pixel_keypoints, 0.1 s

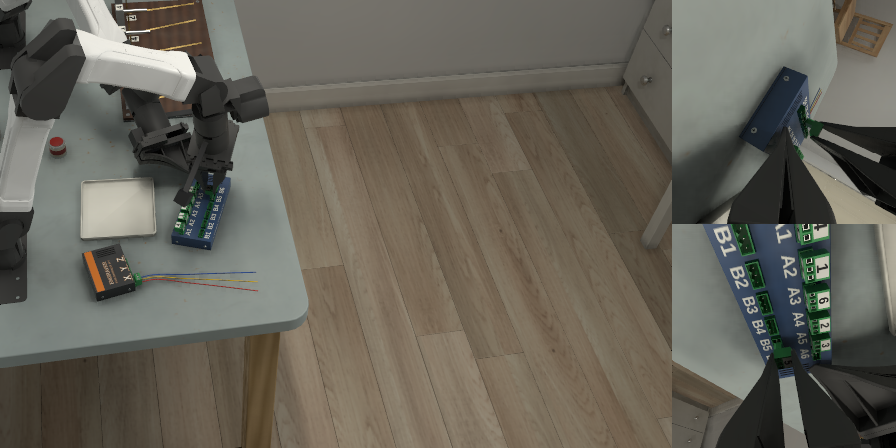R -225 -64 1629, -7 44 89, -98 -18 1, 14. L -249 -94 1683, 43 90 -11, 39 -30 -87, 0. Camera 1248, 9 -66 -75

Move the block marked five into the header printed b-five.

R371396502381449502368445502 L338337500
